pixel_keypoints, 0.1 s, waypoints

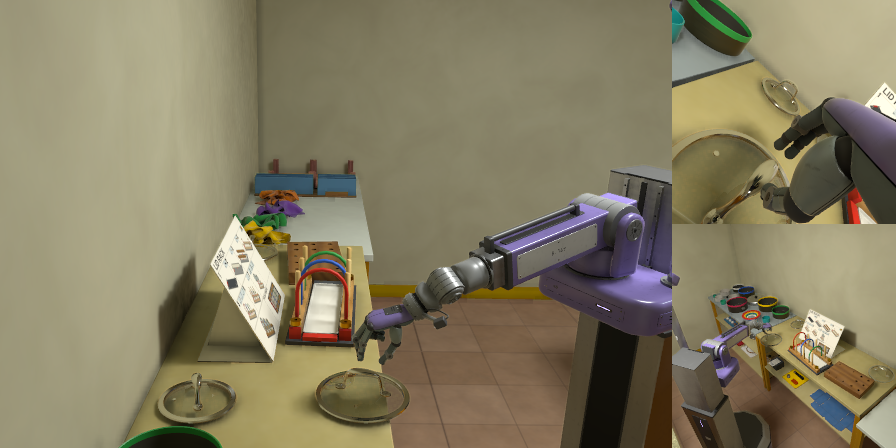R 81 299 1446, -28 92 28, -95 -24 -18, 37, tips 15 22 122, 24 74 123, 7 73 123, -8 32 78, -18 32 70. Base. Camera 1659, 2 -96 -29

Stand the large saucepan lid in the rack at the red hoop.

R577649485558717490536693500t500500500i500500500m500500500r500500499l500500501 B500501500
